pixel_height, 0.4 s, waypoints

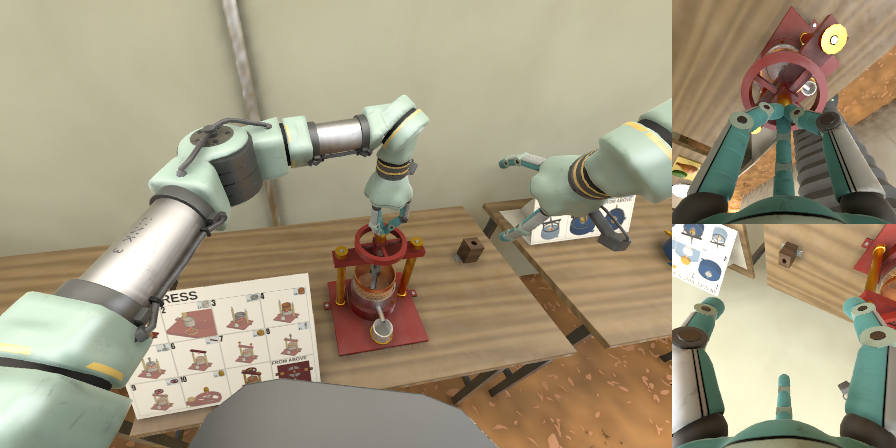R 350 300 373, 19 75 63, -98 11 17, 140, tips 0 -78 147, 68 39 147, -68 39 147. L 105 423 425, 1 100 1, 98 0 -18, 0, tips 0 8 147, 7 -3 147, -5 -3 147. Base. Head 6 44. Camera 739, 0 69 72, 100 0 0

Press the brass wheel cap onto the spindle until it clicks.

R529199438500500500499t500499500i500500500m500500500 L381231303500500500500t500492497i490505496m509506496 B500500500 E500500
